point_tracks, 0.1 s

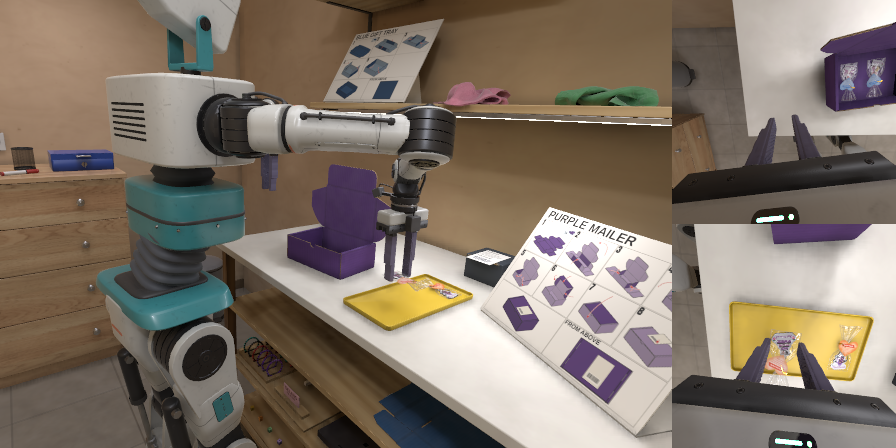R 157 125 1012, -4 96 27, 82 -12 56, 49. L -230 -129 1375, -5 96 26, 72 22 -66, 30. Base. Camera 459, 5 -96 -26
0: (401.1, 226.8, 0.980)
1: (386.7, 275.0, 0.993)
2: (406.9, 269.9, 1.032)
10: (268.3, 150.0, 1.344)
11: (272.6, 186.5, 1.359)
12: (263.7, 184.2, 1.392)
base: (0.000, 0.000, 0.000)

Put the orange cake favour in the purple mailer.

0: (395.3, 211.0, 0.994)
1: (380.9, 258.1, 1.010)
2: (401.3, 254.9, 1.041)
10: (268.3, 150.1, 1.344)
11: (272.6, 186.6, 1.359)
12: (263.7, 184.3, 1.392)
